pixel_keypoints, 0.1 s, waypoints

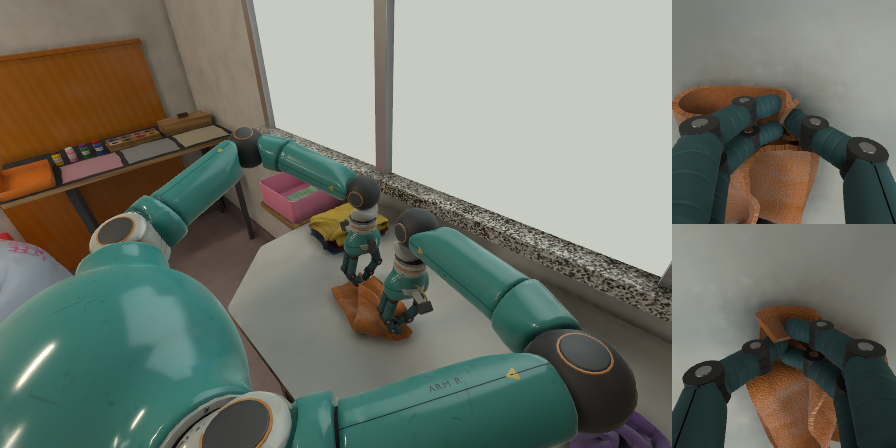R 131 206 701, -3 85 53, -95 15 -29, 0, tips 0 -6 143, 12 8 146, -12 4 144. L 65 133 827, 3 84 53, 86 -29 41, 0, tips 0 8 143, 12 -10 146, -12 -8 145. Base. Camera 598, -8 -83 -56

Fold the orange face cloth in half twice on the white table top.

R570577495566640496558646494t500505498i500494498m500498499 L526515496528573496522577496t500494498i500505498m500504499 B500500500
